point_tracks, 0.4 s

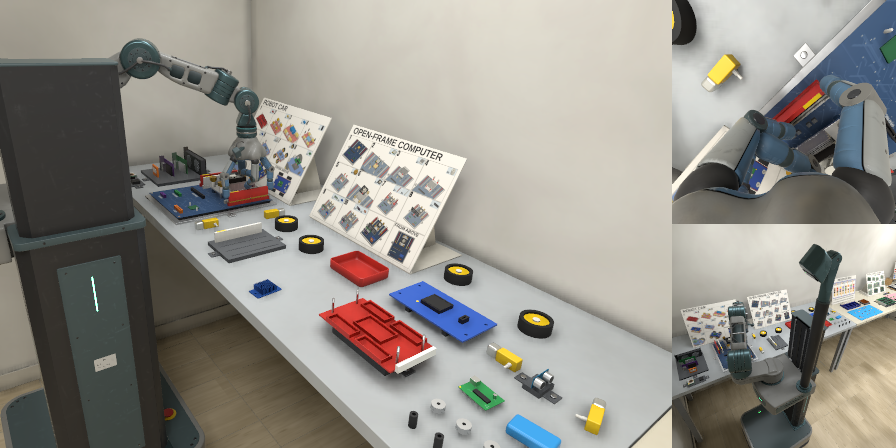R -266 -110 1514, -4 92 38, -60 -33 73, 0, tips 0 8 145, 73 0 160, 0 -22 99, -73 0 160. Base. Camera 558, 5 -92 -39
0: (246.3, 148.2, 1.468)
1: (249.2, 187.8, 1.506)
2: (246.1, 186.0, 1.521)
3: (0.000, 0.008, 0.145)
4: (0.073, 0.000, 0.160)
5: (0.000, -0.022, 0.099)
6: (-0.073, 0.000, 0.160)
base: (0.000, 0.000, 0.000)

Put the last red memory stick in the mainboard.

0: (246.3, 150.2, 1.470)
1: (248.9, 189.7, 1.509)
2: (245.8, 187.9, 1.523)
3: (0.000, 0.010, 0.144)
4: (0.054, 0.000, 0.161)
5: (0.000, -0.024, 0.099)
6: (-0.054, 0.000, 0.162)
